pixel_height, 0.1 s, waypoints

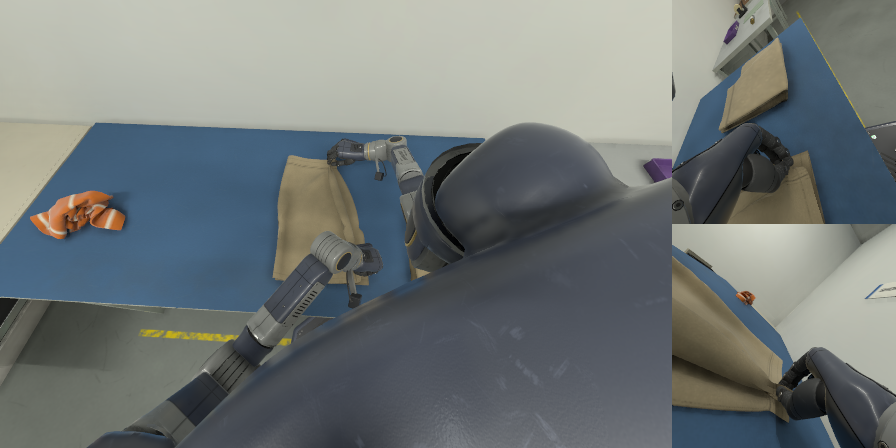R -10 660 590, -55 81 20, -82 -57 5, 0, tips 17 48 120, 16 61 126, 4 57 125, -12 51 122, -28 53 110. L 75 655 174, -14 99 1, -96 -13 -26, 0, tips 15 -52 119, 22 -56 125, 5 -56 124, -12 -52 122, -28 -54 109. Base. Head -37 63. Camera 902, 0 89 45, 100 0 0

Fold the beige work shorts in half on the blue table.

R332163242t501513494i504480493m500493496r500503500l500501500 L360271247t503489494i498512495m500505498r500498500l500499500 B500500500 E504499
